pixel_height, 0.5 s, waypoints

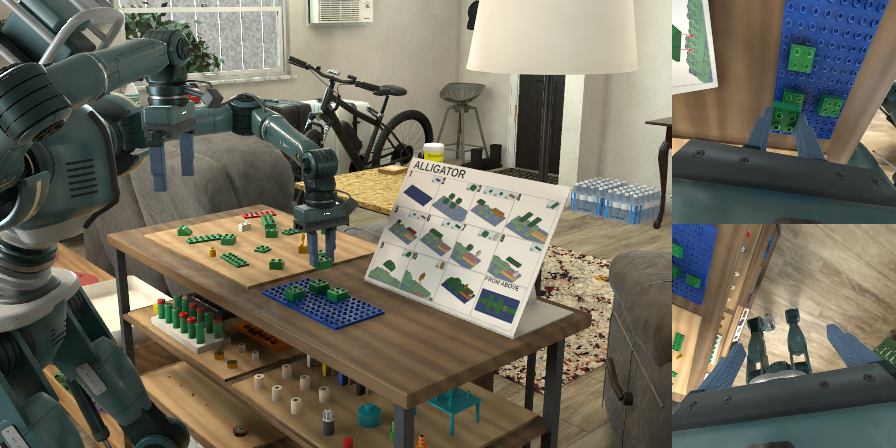R -274 263 1242, 0 100 0, -18 0 -98, 110. L -37 514 1549, 0 100 1, -83 0 -56, 30. Base. Camera 590, 0 27 96, 100 1 0

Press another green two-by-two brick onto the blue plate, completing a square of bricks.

R174175327 L312279064500491500470 B500500500
